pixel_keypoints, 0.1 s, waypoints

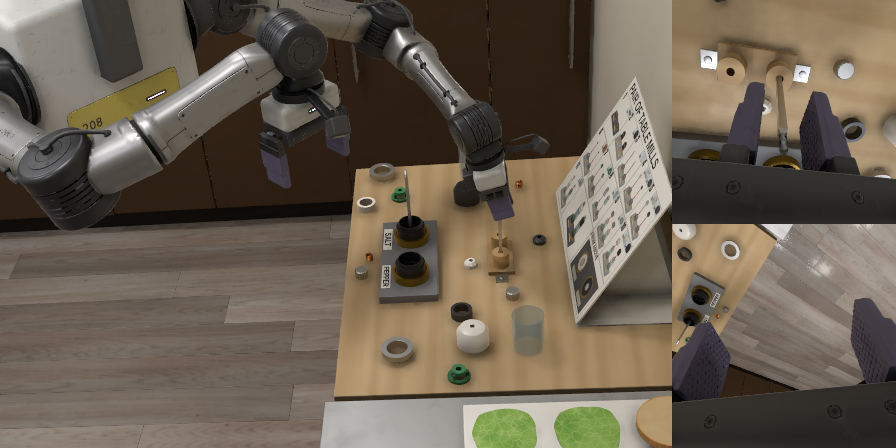R -37 -88 1472, 11 81 57, -75 45 -49, 94. L 306 -32 1997, 36 79 50, -7 55 -83, 30. Base. Camera 2127, -11 -81 -57

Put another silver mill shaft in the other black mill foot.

R460285500 L645401504665492503663470503 B500500500
